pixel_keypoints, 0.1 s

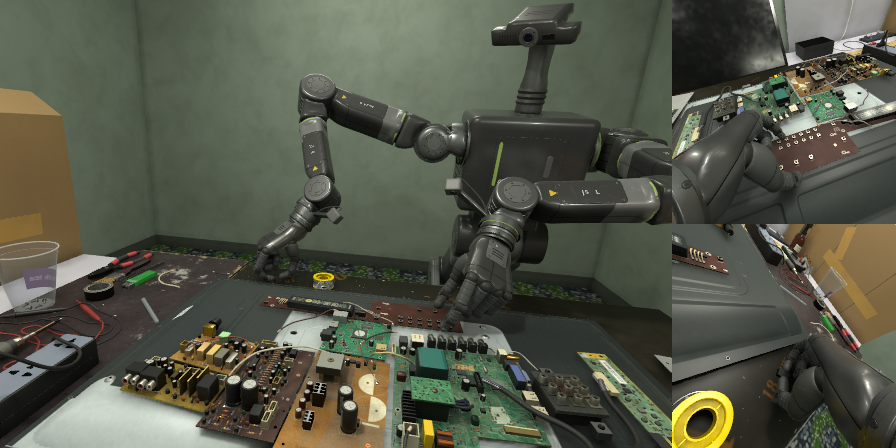R -134 128 782, -10 97 22, -88 1 -48, 1, tips 18 34 105, 19 57 107, 7 44 69, -10 40 61, -21 40 55. L 170 139 557, -51 82 27, 16 -22 96, 38, tips 17 -10 125, 16 -81 125, 6 -45 65, -10 -42 58, -22 -41 53. Camera 324, 4 -97 -25

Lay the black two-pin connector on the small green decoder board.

R442507500442585498435585502t501502499i501495498m500500498r500500498l500500498 L653545501604625490608645515t499494500i500505499m500501501r500500501l501501501
